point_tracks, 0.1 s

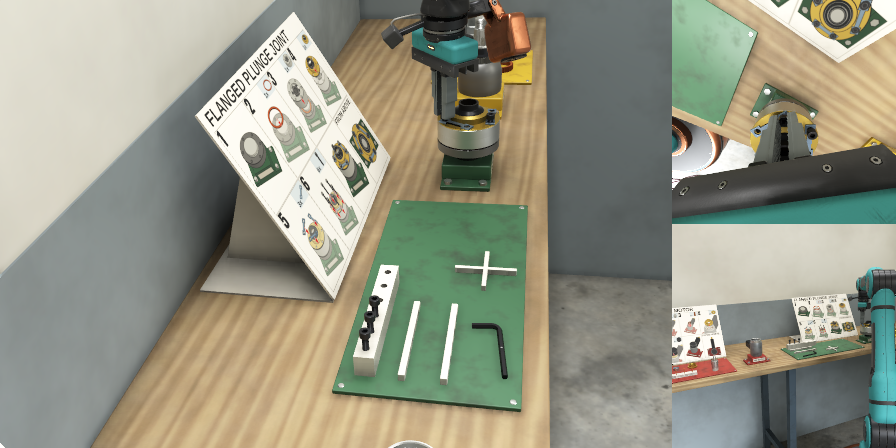R 173 -183 1254, 8 85 52, -49 -42 76, 10. Camera 1427, -8 -85 -51
0: (443.1, 34.3, 1.191)
1: (449.2, 110.8, 1.242)
2: (437.8, 104.9, 1.265)

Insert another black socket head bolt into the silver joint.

0: (443.2, 34.1, 1.191)
1: (451.7, 111.9, 1.237)
2: (435.8, 103.7, 1.269)
